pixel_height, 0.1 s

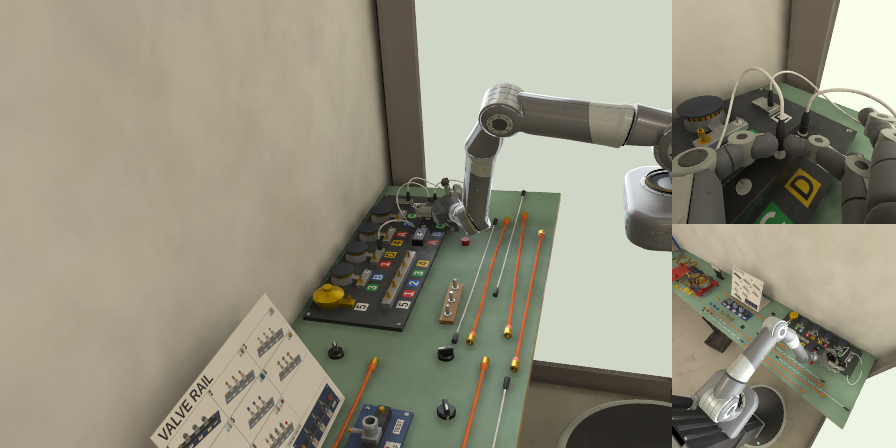R 194 958 1932, -32 25 92, 94 -1 33, 5, tips 0 -19 158, 30 94 176, 0 10 161, -30 94 177. Base. Camera 1019, -6 46 89, 99 12 0

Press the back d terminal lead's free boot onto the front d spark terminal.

R431203060500500500495t500506497i500500501m500492496r500500500 B500500500
